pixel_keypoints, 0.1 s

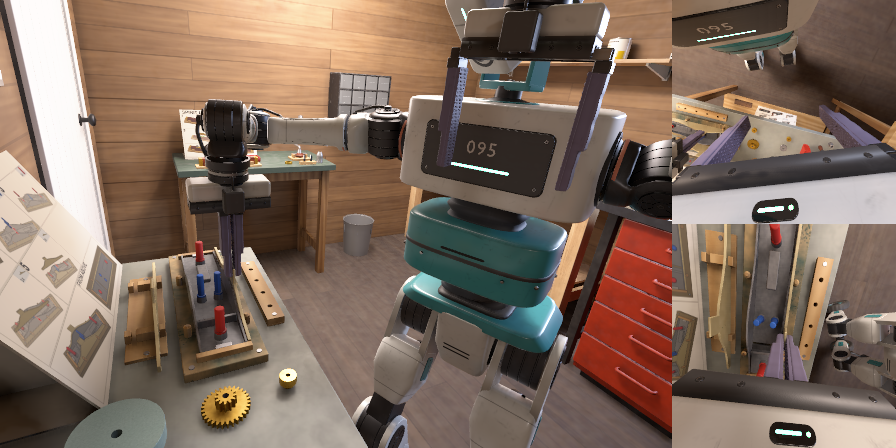R -187 79 671, -7 92 38, 90 -11 42, 4. L 197 -69 446, -6 93 37, 76 28 -58, 128. Base. Camera 422, 6 -93 -36

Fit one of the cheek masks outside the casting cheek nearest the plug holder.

R394473508392567506401565503 L686251500 B500500500
